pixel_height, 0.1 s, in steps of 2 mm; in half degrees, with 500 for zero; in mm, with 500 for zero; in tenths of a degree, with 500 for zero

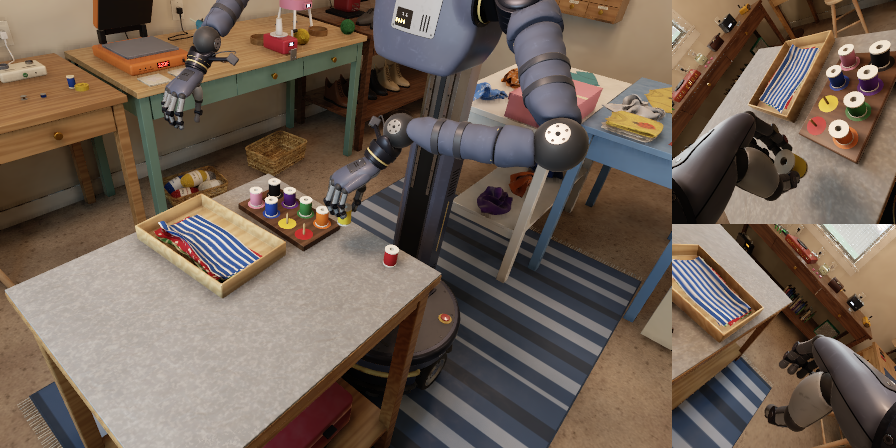R -364 572 1218, -4 100 -8, -46 -9 -88, 52, tips 15 13 124, 21 80 125, 3 80 126, -13 80 122, -27 83 109. L 64 623 917, 1 100 0, 96 -1 28, 26, tips 15 -25 125, 21 -66 126, 4 -66 126, -13 -59 122, -28 -61 110. Base. Camera 1525, 4 59 81, 100 -7 0

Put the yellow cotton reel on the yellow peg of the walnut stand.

R187120476500500500499t500500500i500500500m500500500r500500500l500500500 L330203451500501500485t501485496i499513496m500504499r500499500l500500500 B500500500
